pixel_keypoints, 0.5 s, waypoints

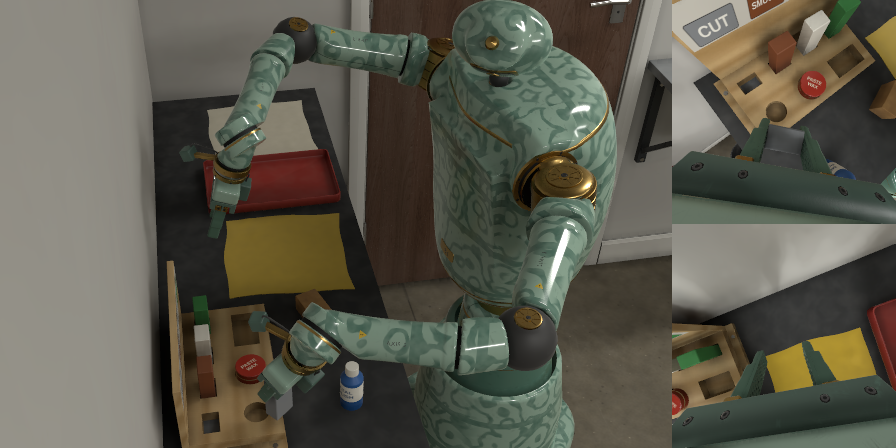R -236 -4 1707, -31 74 60, -3 -64 77, 50. L -98 262 1422, -37 50 78, 62 -49 61, 40. Base. Camera 2047, 0 -78 -63

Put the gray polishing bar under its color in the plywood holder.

R393425500 L432674513403721496398758492 B500500500
